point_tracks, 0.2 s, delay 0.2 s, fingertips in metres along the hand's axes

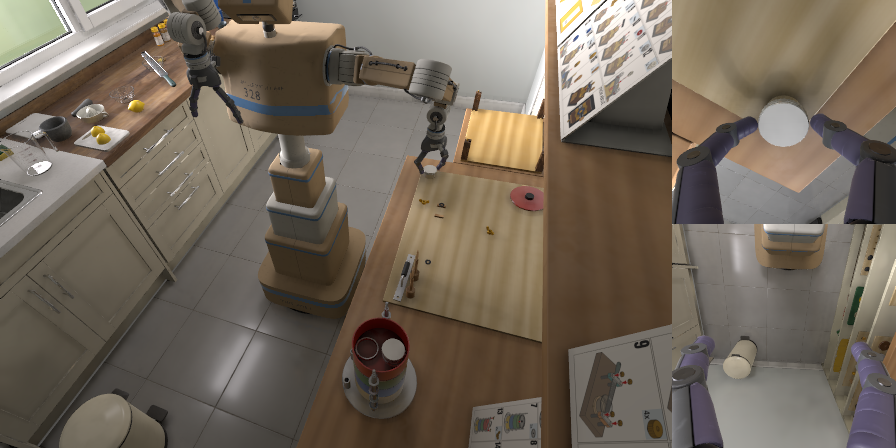R -339 -308 1073, 7 67 74, 94 20 -26, 126, tips 0 -74 146, 0 74 147. L 346 -203 1387, 7 67 74, -95 27 -15, 49, tips 0 33 145, 0 -33 146. Base. Camera 957, -7 -67 -74
0: (201.8, 74.2, 0.984)
1: (193.9, 111.6, 1.093)
2: (238.2, 117.9, 1.054)
3 thumb: (0.000, -0.074, 0.146)
4 index: (0.000, 0.074, 0.147)
10: (433.4, 140.6, 1.298)
11: (420.7, 170.0, 1.382)
12: (438.0, 165.4, 1.392)
13 thumb: (0.000, 0.033, 0.145)
14 index: (0.000, -0.033, 0.146)
base: (0.000, 0.000, 0.000)

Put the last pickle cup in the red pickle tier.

0: (201.8, 74.3, 0.984)
1: (193.9, 111.7, 1.093)
2: (238.2, 118.0, 1.054)
10: (433.4, 140.6, 1.298)
11: (425.6, 173.6, 1.367)
12: (433.1, 161.9, 1.407)
13 thumb: (0.000, 0.035, 0.146)
14 index: (0.000, -0.035, 0.146)
